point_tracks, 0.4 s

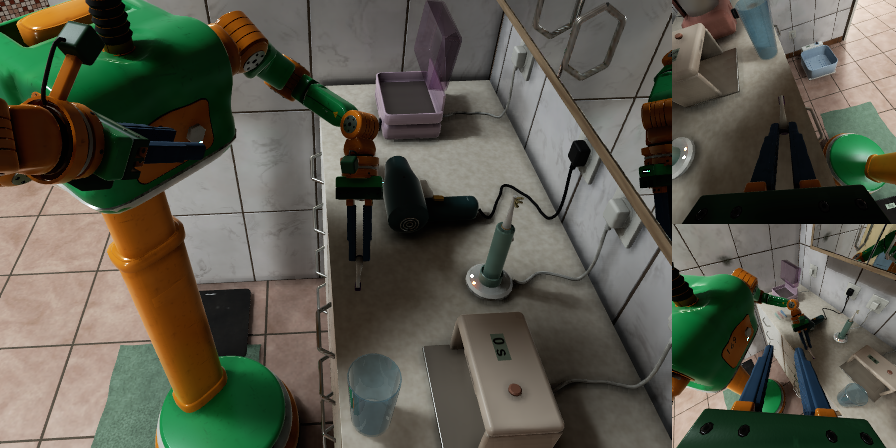R -170 -87 581, 36 -12 92, 86 44 -28, 30. L 42 54 957, 0 100 0, -99 0 16, 13. Camera 779, -1 -71 -71
0: (91.8, 140.5, 0.470)
1: (160.3, 133.4, 0.588)
2: (196.5, 151.9, 0.575)
10: (358.6, 186.0, 0.956)
11: (349.2, 253.3, 0.959)
12: (367.8, 253.5, 0.954)

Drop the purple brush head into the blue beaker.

0: (91.7, 140.6, 0.470)
1: (160.2, 133.5, 0.588)
2: (196.4, 151.9, 0.574)
10: (364.6, 190.6, 0.901)
11: (356.0, 261.0, 0.914)
12: (367.1, 262.2, 0.906)
